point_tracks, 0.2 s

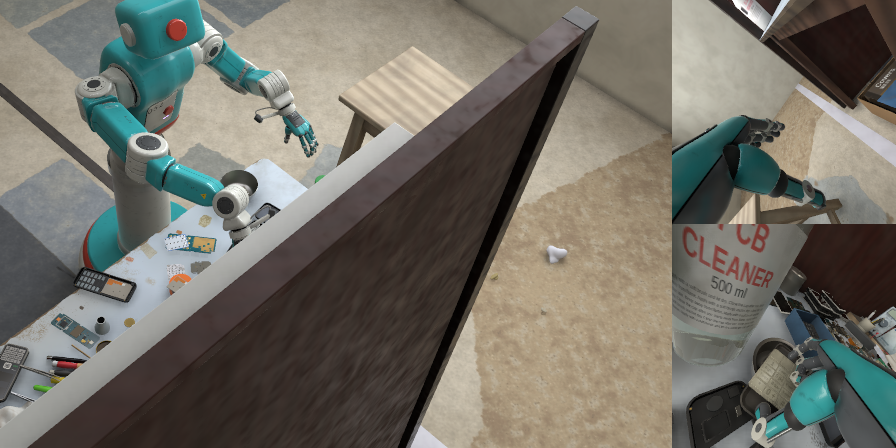R -157 100 1782, 22 61 76, 13 76 -64, 34, tips 10 1 73, 10 61 73, 4 29 49, -6 26 43, -14 26 39. L -94 -188 2138, 1 71 71, -75 -46 47, 63, tips 10 8 81, 14 -69 82, 3 -70 83, -8 -70 80, -19 -69 68. Camera 2251, 12 -61 -78
0: (240.5, 236.7, 1.690)
1: (257.1, 261.4, 1.799)
2: (259.1, 282.2, 1.764)
3: (0.010, 0.001, 0.073)
4: (0.010, 0.061, 0.073)
5: (0.004, 0.029, 0.049)
6: (-0.006, 0.026, 0.043)
7: (-0.014, 0.026, 0.039)
10: (294.5, 107.2, 2.053)
11: (284.4, 139.2, 2.157)
12: (309.2, 153.4, 2.118)
13: (0.010, 0.008, 0.081)
14: (0.014, -0.069, 0.082)
15: (0.003, -0.070, 0.083)
16: (-0.008, -0.070, 0.080)
17: (-0.019, -0.069, 0.068)

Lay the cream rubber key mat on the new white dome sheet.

0: (240.5, 237.1, 1.691)
1: (257.3, 263.2, 1.797)
2: (259.0, 281.2, 1.767)
3: (0.010, 0.006, 0.072)
4: (0.010, 0.056, 0.072)
6: (-0.006, 0.026, 0.044)
7: (-0.014, 0.026, 0.040)
10: (294.5, 107.3, 2.052)
11: (284.4, 139.3, 2.157)
12: (309.3, 153.5, 2.118)
